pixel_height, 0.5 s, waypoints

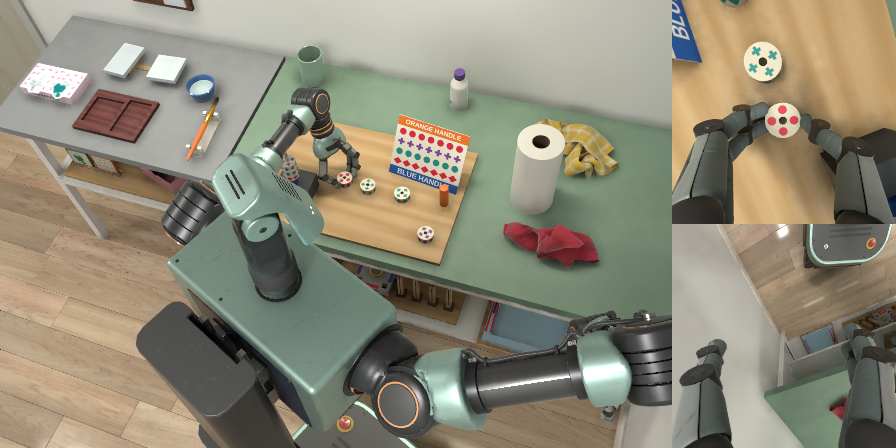R 288 1362 499, 0 100 0, -73 0 69, 126, tips 0 -75 146, 12 74 147, -12 74 147. L -158 1482 1126, 23 94 -24, -72 0 -69, 32, tips 0 25 145, 12 -25 147, -12 -24 146. Base. Camera 1516, -10 83 55, 99 12 0

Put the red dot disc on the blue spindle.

R573388154 L341171056500501500483t500483494i500515496m500514497 B500500500
